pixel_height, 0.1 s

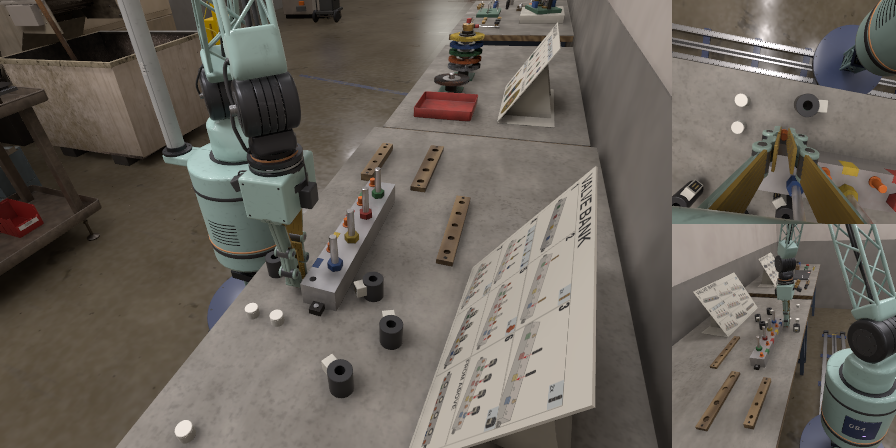R -117 539 588, 0 100 0, 34 0 94, 12. Base. Camera 582, -4 59 81, 100 7 0

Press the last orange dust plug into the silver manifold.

R295260075500494500488
